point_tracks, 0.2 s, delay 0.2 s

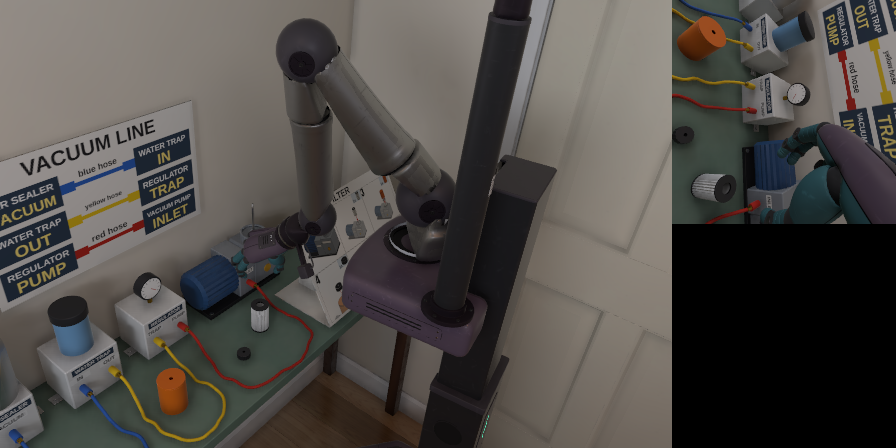R -171 104 1301, -12 49 86, -99 3 -15, 58, tips 15 10 124, 24 83 125, 7 83 125, -10 40 66, -22 40 59. Base. Camera 1015, 6 -84 -54
0: (259.5, 244.6, 1.198)
1: (276.7, 268.4, 1.307)
2: (241.9, 269.7, 1.295)
3: (0.015, 0.010, 0.124)
4: (0.024, 0.083, 0.125)
5: (0.007, 0.083, 0.125)
6: (-0.010, 0.040, 0.066)
7: (-0.022, 0.040, 0.059)
base: (0.000, 0.000, 0.000)

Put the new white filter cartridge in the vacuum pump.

0: (262.2, 278.2, 1.251)
1: (276.6, 297.9, 1.362)
2: (243.2, 301.1, 1.345)
4: (0.024, 0.084, 0.125)
7: (-0.021, 0.040, 0.058)
